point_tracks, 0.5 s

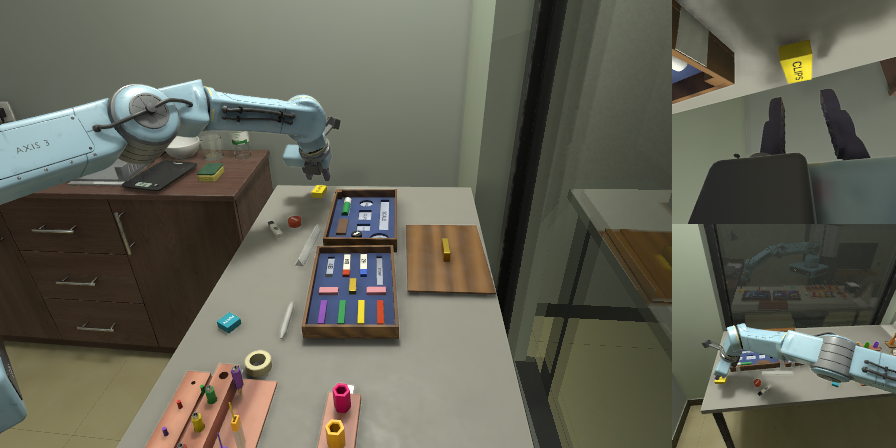R -28 -116 1070, 19 50 84, -96 -9 28, 33. Camera 486, -6 -86 -50
0: (311.4, 141.3, 0.969)
1: (334.0, 175.1, 1.063)
2: (312.9, 173.7, 1.077)

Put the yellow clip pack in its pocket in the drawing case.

0: (310.8, 146.8, 0.976)
1: (333.3, 179.8, 1.070)
2: (312.4, 178.4, 1.084)
